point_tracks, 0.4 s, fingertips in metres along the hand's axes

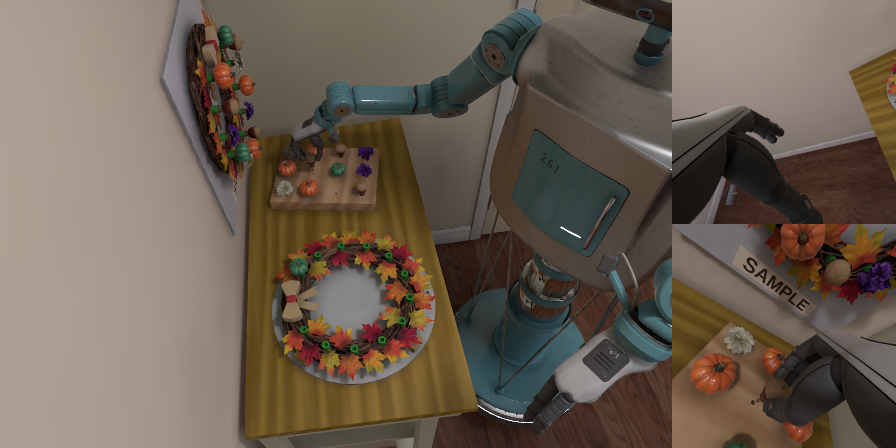R -74 -191 1344, 11 61 79, -96 -14 23, 27, tips 15 25 124, 21 67 125, 4 68 125. L 313 234 653, 10 61 79, 83 -49 27, 96, tips 15 12 123, 21 -106 124, 4 -106 125. Base. Camera 1046, -10 -61 -79
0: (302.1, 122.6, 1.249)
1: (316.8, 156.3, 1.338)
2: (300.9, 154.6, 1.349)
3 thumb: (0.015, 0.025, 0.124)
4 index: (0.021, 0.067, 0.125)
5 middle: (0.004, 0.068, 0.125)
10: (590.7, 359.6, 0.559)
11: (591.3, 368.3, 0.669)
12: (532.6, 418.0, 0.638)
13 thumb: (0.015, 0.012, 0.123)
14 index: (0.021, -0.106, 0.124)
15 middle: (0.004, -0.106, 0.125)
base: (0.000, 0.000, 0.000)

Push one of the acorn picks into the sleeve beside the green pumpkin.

0: (298.3, 116.0, 1.159)
1: (311.8, 151.6, 1.251)
2: (300.0, 151.8, 1.255)
3 thumb: (0.016, 0.034, 0.122)
4 index: (0.020, 0.061, 0.124)
5 middle: (0.004, 0.065, 0.125)
